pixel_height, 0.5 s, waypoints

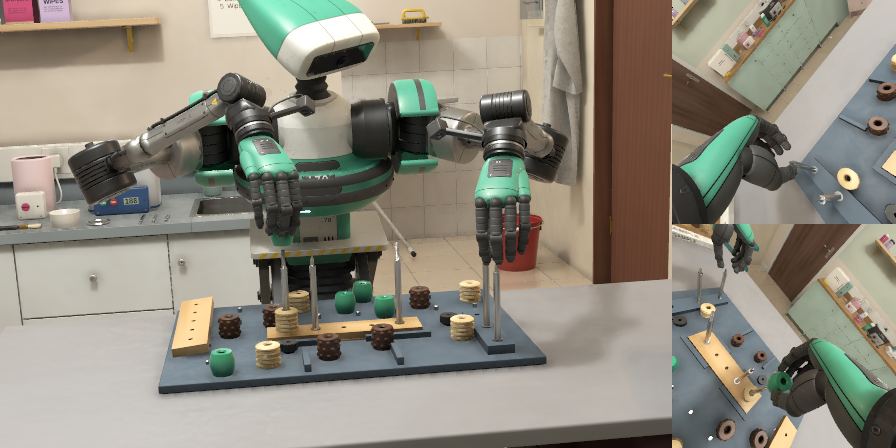R -96 292 1432, -1 100 0, 42 0 -91, 29, tips 15 25 124, 21 69 125, 4 69 125, -12 64 122, -28 66 109. L 208 329 1343, 1 100 1, 25 -1 97, 22, tips 15 -28 125, 21 -65 125, 4 -65 125, -13 -66 122, -28 -67 110. Base. Camera 490, -1 20 98, 100 5 0

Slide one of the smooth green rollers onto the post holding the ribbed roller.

R282231187500500500485t500503499i500496499m501497500r500499500l500500500 L492265140t500500500i500500500m500500500r500500500l500500500 B500500500
